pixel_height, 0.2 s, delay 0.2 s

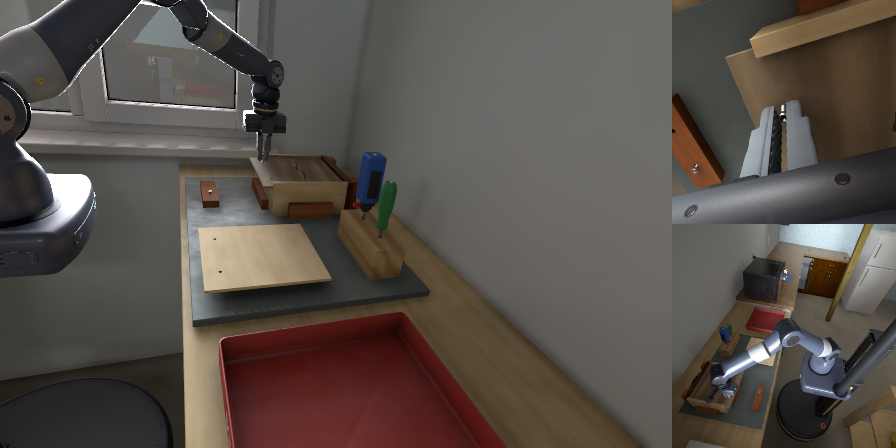R -164 335 1049, 0 100 0, 94 0 35, 8. Base. Camera 454, 6 44 89, 99 -14 0

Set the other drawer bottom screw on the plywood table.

R255149136500500500492 B500500500
